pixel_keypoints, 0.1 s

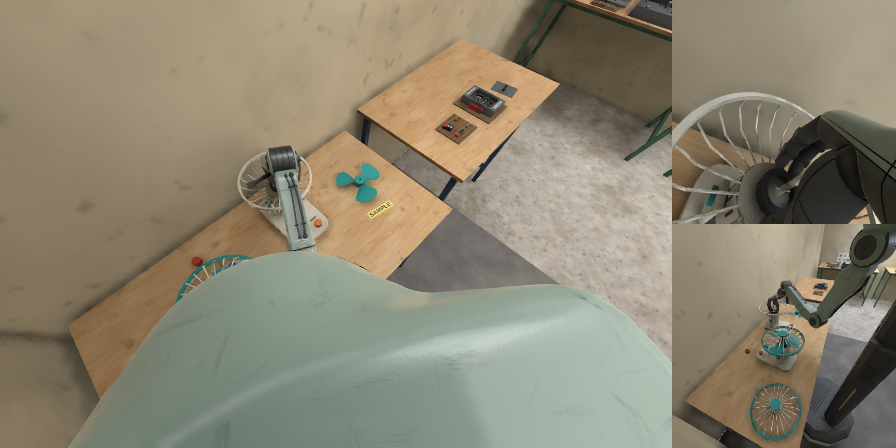R -212 -146 903, 0 46 89, -45 -79 41, 58, tips 19 17 149, 31 95 150, 8 95 150, -13 48 79. Base. Camera 915, 0 -46 -89

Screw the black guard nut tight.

R432402500446446506434429495t500499500i500500500m500500500r500500500 B500500500
